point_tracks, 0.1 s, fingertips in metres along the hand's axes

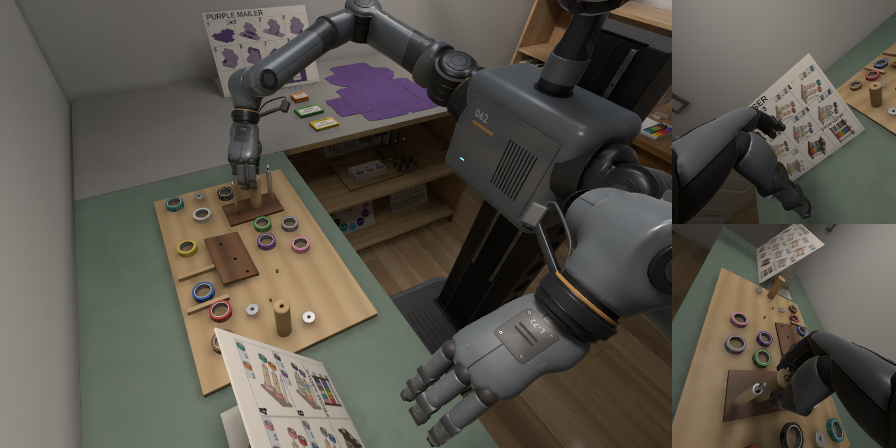R -208 -112 875, -5 71 70, -8 70 -71, 26, tips 17 25 124, 25 69 124, 6 66 125, -14 43 56. L 138 173 390, -5 70 71, 90 -28 34, 96, tips 17 13 122, 29 -106 123, 6 -107 125, -18 -107 121. Base. Camera 660, 5 -70 -71
0: (245.9, 136.2, 0.791)
1: (254.2, 173.1, 0.891)
2: (249.7, 184.2, 0.859)
3 thumb: (0.017, 0.025, 0.124)
4 index: (0.025, 0.069, 0.124)
5 middle: (0.006, 0.066, 0.125)
6 ring: (-0.014, 0.043, 0.056)
10: (500.5, 324.8, 0.304)
11: (497.1, 356.6, 0.409)
12: (416.3, 401.7, 0.370)
13 thumb: (0.017, 0.013, 0.122)
14 index: (0.029, -0.106, 0.123)
15 middle: (0.006, -0.107, 0.125)
16 ring: (-0.018, -0.107, 0.121)
base: (0.000, 0.000, 0.000)

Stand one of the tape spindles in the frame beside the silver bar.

0: (245.7, 135.7, 0.790)
1: (254.3, 172.0, 0.892)
2: (249.3, 184.4, 0.856)
3 thumb: (0.017, 0.022, 0.124)
4 index: (0.025, 0.072, 0.124)
5 middle: (0.006, 0.071, 0.125)
6 ring: (-0.014, 0.042, 0.057)
10: (500.1, 324.8, 0.304)
11: (496.8, 356.7, 0.409)
12: (416.0, 401.7, 0.370)
